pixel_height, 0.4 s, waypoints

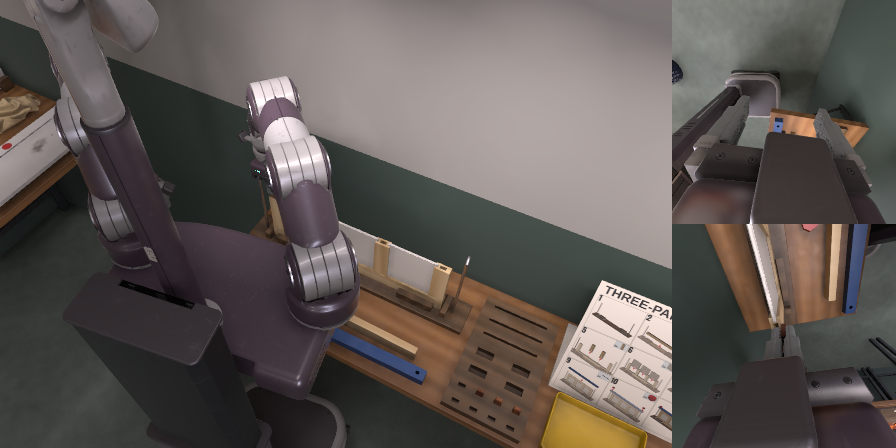R -178 1041 951, 0 100 -1, -49 0 -87, 7. L -494 1073 891, 0 100 -1, 49 1 87, 94. Base. Camera 1276, -1 78 62, 100 2 0

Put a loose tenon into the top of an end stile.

R274186228501500500493 L151214203 B500500500
